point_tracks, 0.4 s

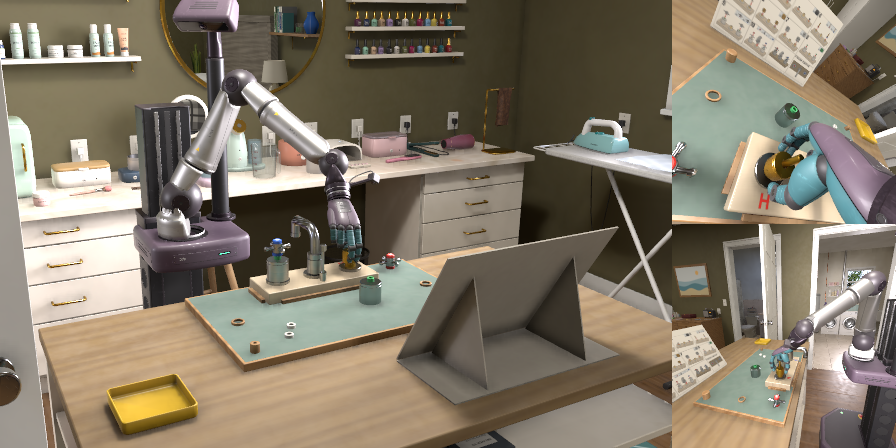R 35 74 1827, 0 95 30, 24 29 -93, 46, tips 15 16 124, 24 78 125, 6 77 125, -10 40 66, -21 39 60. Base. Camera 674, 1 -96 -28
0: (349.2, 206.6, 1.791)
1: (345.4, 248.1, 1.858)
2: (352.2, 256.7, 1.796)
3: (0.015, 0.016, 0.124)
4: (0.024, 0.078, 0.125)
5: (0.006, 0.077, 0.125)
6: (-0.010, 0.040, 0.066)
7: (-0.021, 0.039, 0.060)
base: (0.000, 0.000, 0.000)

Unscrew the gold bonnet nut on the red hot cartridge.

0: (349.5, 205.9, 1.793)
1: (358.7, 249.0, 1.848)
2: (339.2, 254.6, 1.806)
